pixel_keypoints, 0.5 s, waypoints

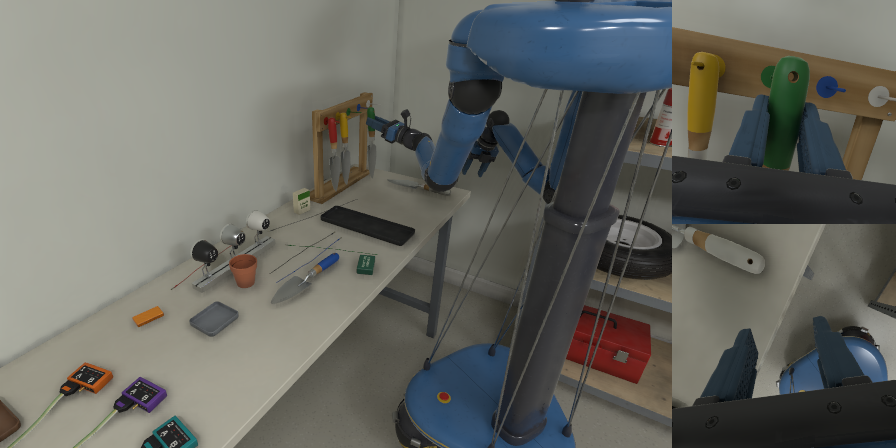R 518 -199 1657, -16 68 71, 99 14 9, 52. L 140 -400 1693, -80 -47 36, 56 -41 72, 29. Base. Camera 779, -1 -87 -49

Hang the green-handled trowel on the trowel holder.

R647382500 L556366498531346492529348504 B500500500
